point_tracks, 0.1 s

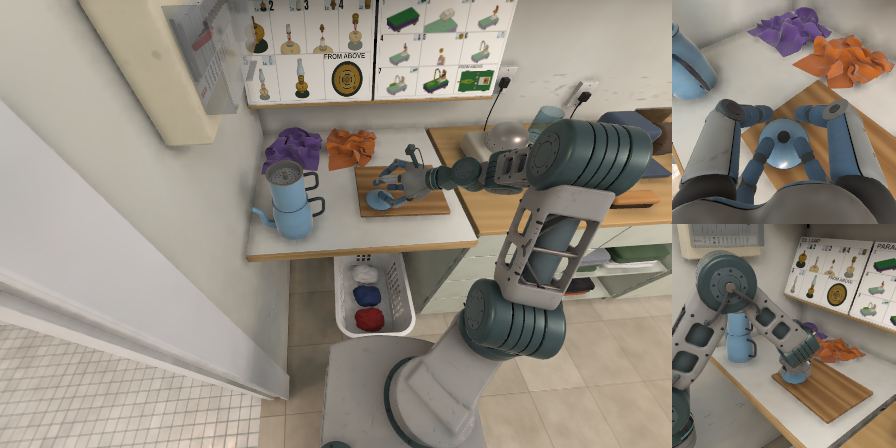R 154 -123 824, -63 -3 77, 77 10 63, 46, tips 0 -33 158, 33 0 158, 0 32 158, -33 0 158. Base. Camera 679, 0 -60 -80
0: (417.3, 180.0, 0.731)
1: (376.9, 181.8, 0.803)
2: (390.6, 185.9, 0.845)
3: (0.000, -0.033, 0.158)
4: (0.033, 0.000, 0.158)
5: (0.000, 0.032, 0.158)
6: (-0.033, 0.000, 0.158)
base: (0.000, 0.000, 0.000)

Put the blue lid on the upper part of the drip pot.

0: (416.0, 181.1, 0.737)
1: (376.0, 182.8, 0.809)
2: (389.6, 186.7, 0.851)
3: (0.000, -0.032, 0.157)
5: (0.000, 0.032, 0.157)
6: (-0.032, 0.000, 0.157)
